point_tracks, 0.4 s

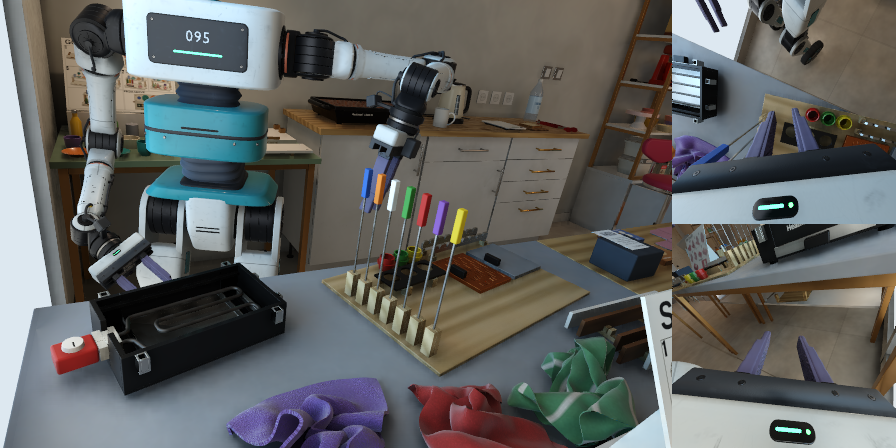R -371 166 967, 79 59 -17, -58 62 -53, 50. L 73 -40 920, -33 88 35, 51 -14 85, 30. Base. Camera 1241, 11 -92 -38
0: (127.8, 265.1, 0.987)
1: (178.7, 287.3, 0.985)
2: (153.7, 309.9, 0.948)
10: (391.5, 150.0, 0.879)
11: (375.2, 202.5, 0.941)
12: (364.8, 205.0, 0.899)
base: (0.000, 0.000, 0.000)

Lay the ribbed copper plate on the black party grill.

0: (128.0, 265.1, 0.987)
1: (178.8, 287.4, 0.986)
2: (153.8, 309.9, 0.949)
10: (429.0, 166.3, 0.906)
11: (417.8, 217.4, 0.969)
12: (405.7, 220.5, 0.932)
